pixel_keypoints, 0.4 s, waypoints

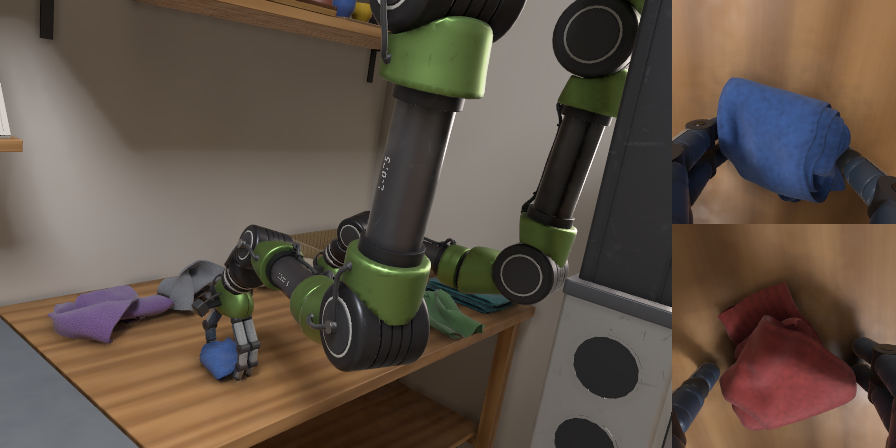R -27 213 1311, -13 96 23, 67 26 -70, 107, tips 0 -62 147, 12 62 147, -12 62 147. L -198 241 1092, -13 96 23, -73 -25 63, 72, tips 0 41 148, 12 -48 149, -12 -48 149. Base. Camera 533, 13 -96 -23

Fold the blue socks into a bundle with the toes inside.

R494567500469630498506660502t500499498i500499499m500499499 L396606500373683503407715498t500508497i500499498m500499498 B500500500
